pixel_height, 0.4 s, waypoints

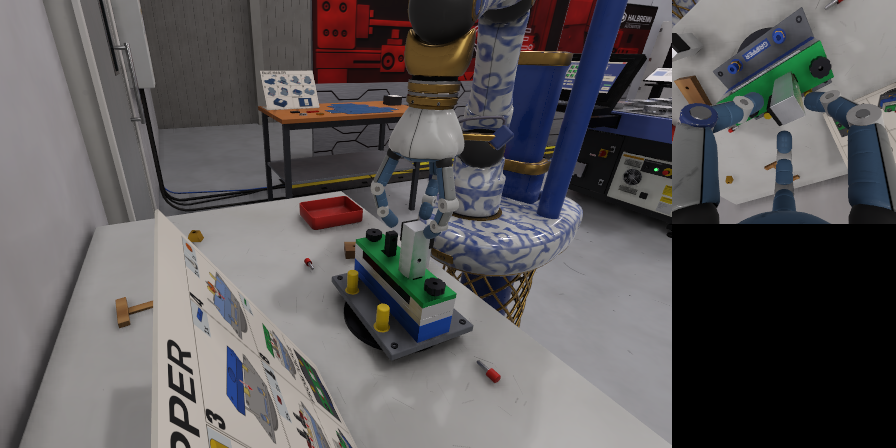R 114 204 444, 0 100 0, -59 0 -81, 47, tips 0 -31 147, 27 16 147, -27 16 147. Base. Camera 394, 1 44 90, 100 -2 0

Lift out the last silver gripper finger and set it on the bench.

R412240153500500500501t500500500i500500500m501500500 B500500500
